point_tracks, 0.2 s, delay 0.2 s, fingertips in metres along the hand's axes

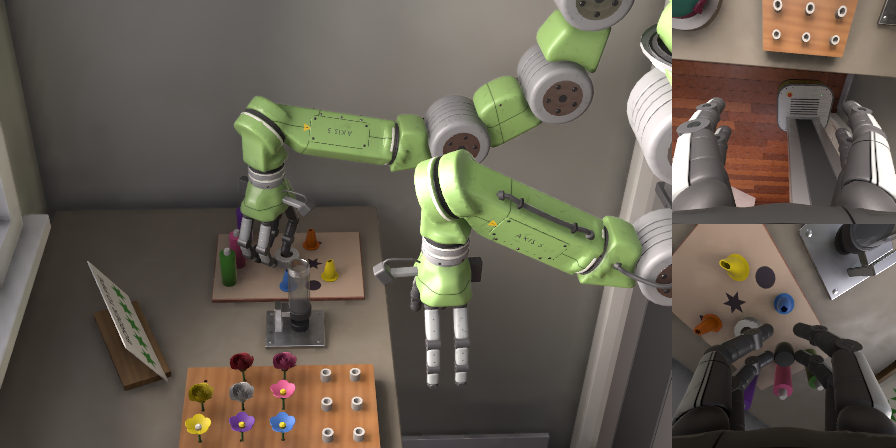R -113 46 1753, 0 80 61, -52 52 -68, 21, tips 18 -19 146, 18 18 147, -18 20 147, -18 -21 147. L 138 155 1387, 0 80 60, -8 -60 79, 126, tips 18 74 147, 18 -74 147, -18 -74 147, -18 74 147. Base. Camera 1168, 0 -80 -60
0: (266.6, 192.7, 1.680)
1: (275.8, 243.2, 1.767)
2: (262.4, 256.0, 1.739)
3 thumb: (0.018, -0.019, 0.146)
4 index: (0.018, 0.018, 0.147)
5 middle: (-0.018, 0.020, 0.147)
6 ring: (-0.018, -0.021, 0.147)
10: (442.5, 269.5, 1.314)
11: (428.2, 301.8, 1.445)
12: (445.9, 376.4, 1.329)
13 thumb: (0.018, 0.074, 0.147)
14 index: (0.018, -0.074, 0.147)
15 middle: (-0.018, -0.074, 0.147)
16 ring: (-0.018, 0.074, 0.147)
base: (0.000, 0.000, 0.000)

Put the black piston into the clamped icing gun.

0: (273.5, 162.0, 1.608)
1: (283.3, 216.1, 1.695)
2: (268.9, 229.5, 1.666)
4 index: (0.018, 0.019, 0.147)
5 middle: (-0.018, 0.019, 0.147)
6 ring: (-0.018, -0.019, 0.147)
10: (442.7, 269.5, 1.314)
11: (428.3, 301.8, 1.444)
12: (446.0, 376.4, 1.329)
